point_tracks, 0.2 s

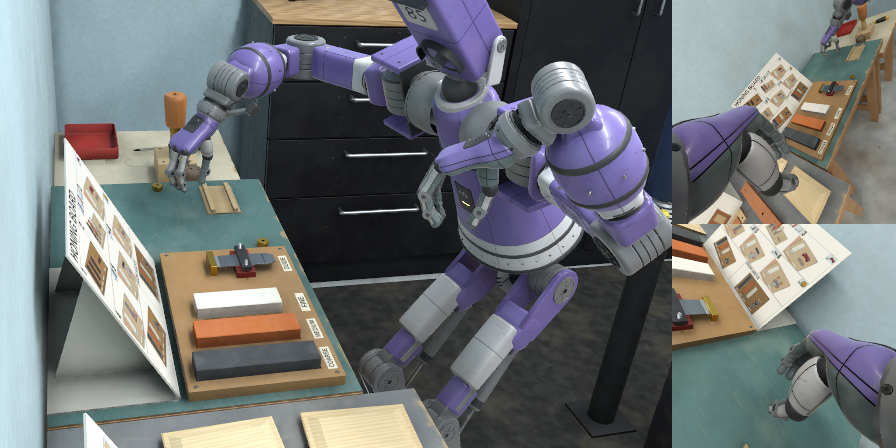R -300 -89 1732, -9 88 46, -67 29 -69, 38, tips 15 21 125, 24 73 125, 7 74 126, -10 40 66. L 165 -11 1144, -9 89 45, 95 22 -23, 30, tips 15 -24 124, 21 -69 126, 4 -69 125, -12 -70 122. Base. Camera 834, 9 -89 -45
0: (191.8, 126.5, 1.676)
1: (201.8, 177.0, 1.751)
2: (180.0, 184.0, 1.712)
3: (0.015, 0.021, 0.125)
4: (0.024, 0.073, 0.125)
5: (0.007, 0.074, 0.126)
6: (-0.010, 0.040, 0.066)
10: (469.5, 133.3, 1.090)
11: (472.9, 218.7, 1.139)
12: (437.1, 210.9, 1.150)
13: (0.015, -0.024, 0.124)
14: (0.021, -0.069, 0.126)
15: (0.004, -0.069, 0.125)
16: (-0.012, -0.070, 0.122)
base: (0.000, 0.000, 0.000)

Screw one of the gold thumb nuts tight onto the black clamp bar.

0: (180.6, 117.9, 1.717)
1: (189.6, 167.1, 1.793)
2: (170.4, 174.8, 1.750)
5: (0.007, 0.074, 0.125)
6: (-0.010, 0.041, 0.066)
10: (469.3, 133.3, 1.090)
11: (472.8, 218.7, 1.139)
12: (437.0, 210.9, 1.150)
